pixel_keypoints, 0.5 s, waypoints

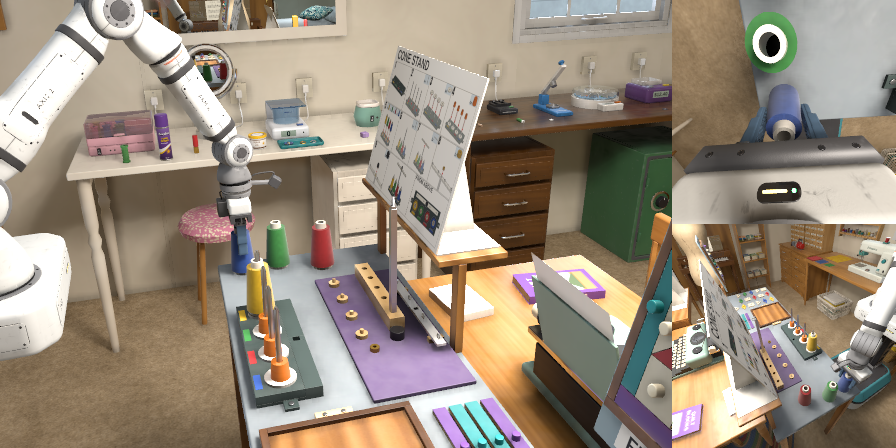R -215 46 1463, 3 92 39, 26 37 -89, 48. Camera 671, -3 -92 -39

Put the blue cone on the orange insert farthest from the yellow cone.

R402446491405513490408529493
